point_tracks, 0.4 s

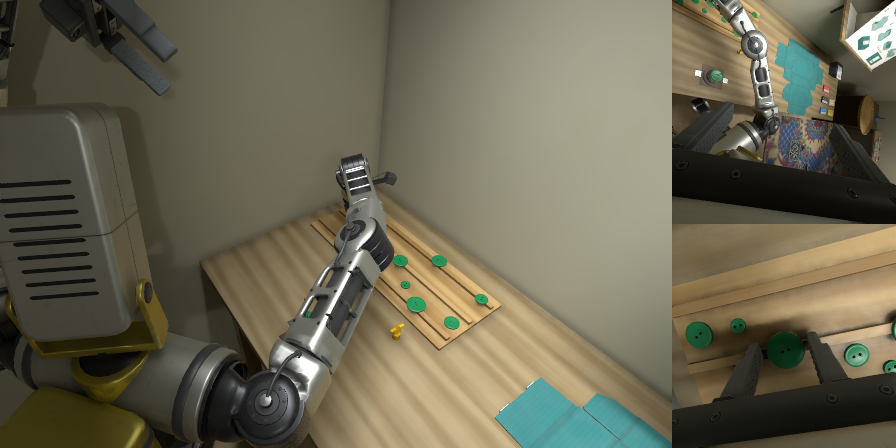R 86 9 1113, 21 65 73, 57 52 -63, 52. L -203 -180 484, 68 66 31, 42 -1 -91, 110. Base. Camera 754, 0 -77 -64
0: (359.9, 194.8, 1.025)
1: (359.3, 219.2, 1.135)
2: (376.2, 233.5, 1.090)
10: (67.5, -20.9, 0.447)
11: (161.2, 44.1, 0.425)
12: (157.0, 84.2, 0.543)
base: (0.000, 0.000, 0.000)

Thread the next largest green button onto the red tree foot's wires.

0: (359.8, 194.5, 1.024)
1: (360.8, 220.3, 1.130)
2: (374.4, 231.8, 1.094)
10: (67.5, -20.9, 0.447)
11: (161.2, 44.1, 0.425)
12: (157.1, 84.2, 0.543)
